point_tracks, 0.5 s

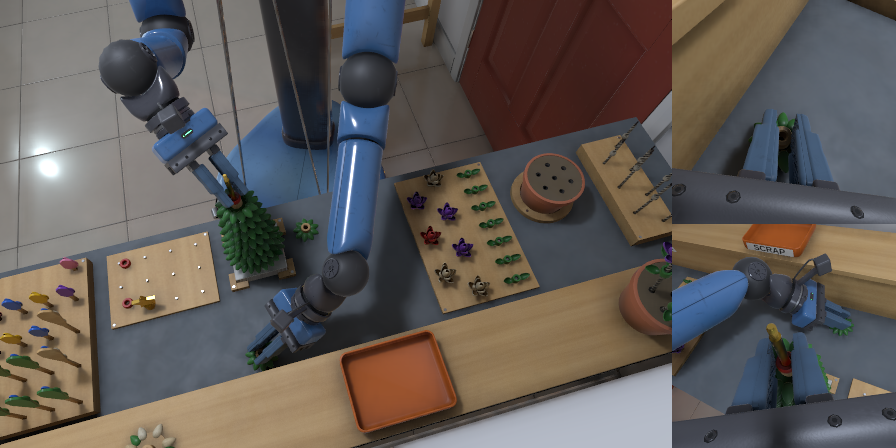R -157 -46 736, 58 76 29, -70 65 -30, 19. L -132 223 850, -66 66 36, -54 -75 37, 16. Base. Camera 883, -2 -44 -90
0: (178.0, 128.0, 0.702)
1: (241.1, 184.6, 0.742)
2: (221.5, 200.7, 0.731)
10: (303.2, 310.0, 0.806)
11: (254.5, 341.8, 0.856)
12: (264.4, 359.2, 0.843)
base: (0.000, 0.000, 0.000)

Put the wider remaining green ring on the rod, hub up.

0: (173.8, 123.2, 0.703)
1: (240.7, 177.0, 0.745)
2: (213.5, 199.1, 0.729)
10: (302.8, 309.2, 0.801)
11: (256.1, 345.1, 0.848)
12: (261.7, 354.8, 0.841)
